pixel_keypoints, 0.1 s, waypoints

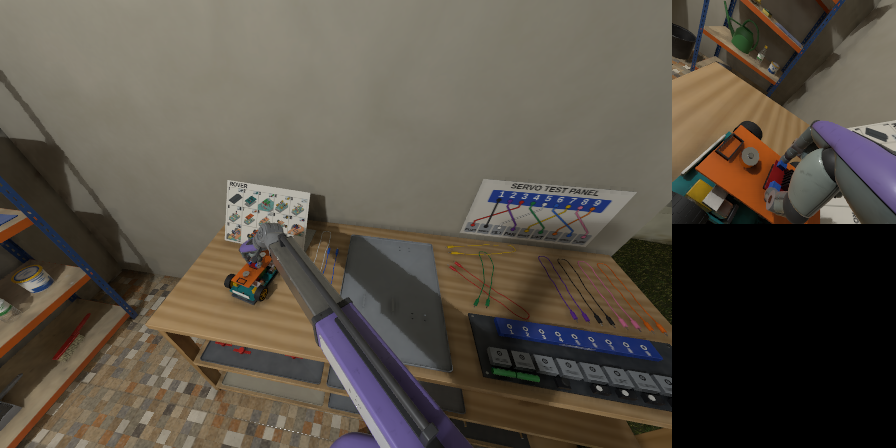R -332 154 985, -3 74 67, -91 -29 28, 16, tips 16 20 122, 15 69 123, 7 33 70, -8 29 64, -17 31 56. Base. Camera 1679, 0 -76 -65

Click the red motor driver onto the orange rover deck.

R409525500418558502414555498t502518496i502481496m500500500r500500499l500500501 B500499500
